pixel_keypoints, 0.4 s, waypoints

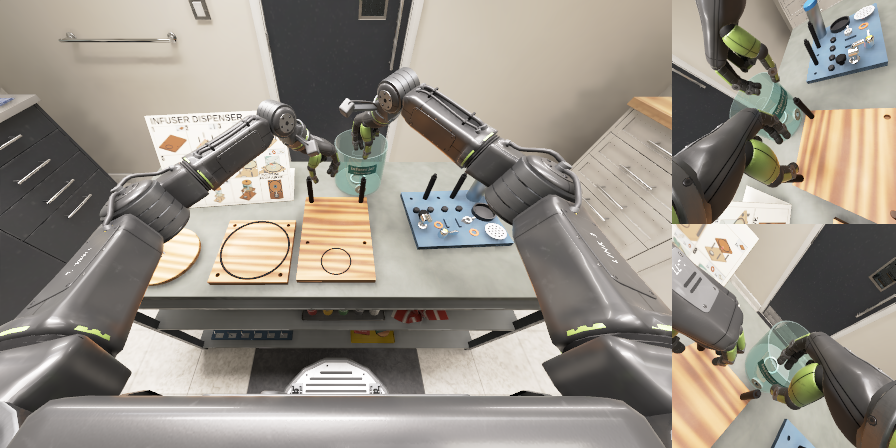R 76 -216 657, 0 62 78, -31 -74 59, 32, tips 15 23 124, 23 71 125, 6 70 125, -10 40 66, -22 39 59. L -36 -143 662, -1 62 79, -78 49 -39, 39, tips 15 -20 124, 24 -74 125, 6 -73 125, -10 -40 66, -21 -39 60. Base. Head 0 52. Camera 602, 0 -62 -79

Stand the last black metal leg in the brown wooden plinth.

R528326503529395505520381501t500500500i500500500m500500500r500500500l501500499 L489375493482436492500423496t500500500i500500500m500500500r500500500l500500500 B500500500 E500500
